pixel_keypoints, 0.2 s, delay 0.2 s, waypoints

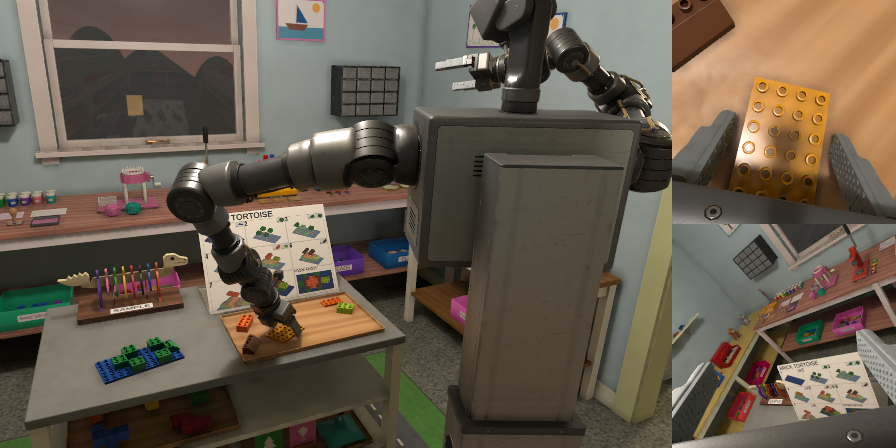R 294 -383 1315, -83 -3 56, 55 20 81, 110. L -140 287 1406, 28 66 70, 84 19 -51, 76. Base. Camera 738, 2 -95 -31

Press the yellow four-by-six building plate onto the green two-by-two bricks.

R657270500 L433617500457657507442648493 B500500500
